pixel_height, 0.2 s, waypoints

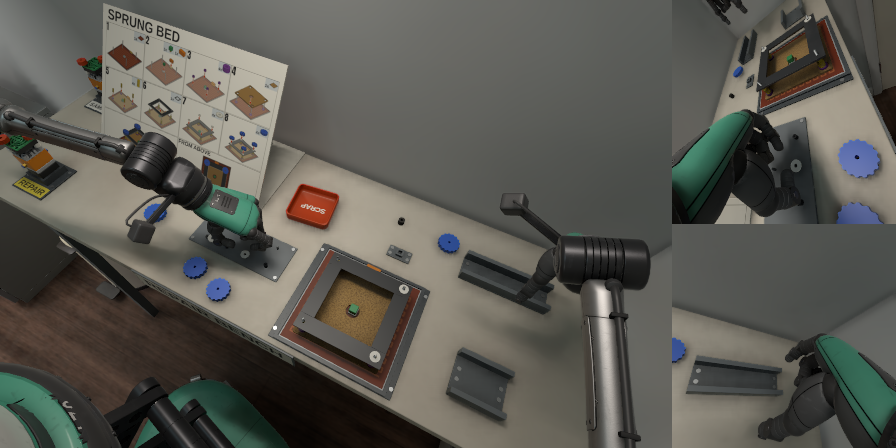R 346 496 242, 0 100 0, 78 0 62, 58, tips 15 -3 124, 15 97 125, 6 44 74, -10 40 66, -22 39 60. L -145 570 327, 0 100 1, -99 0 11, 15, tips 17 -26 106, 17 -67 108, 6 -44 74, -10 -40 66, -21 -39 59. Base. Camera 603, 3 83 56, 100 -4 0

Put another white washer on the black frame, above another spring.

R541276107500500500499t500501500m500500500r500500500l500500499 L244250022499500499501t500500501i500500500m500500500r500500500l500500500 B500500500
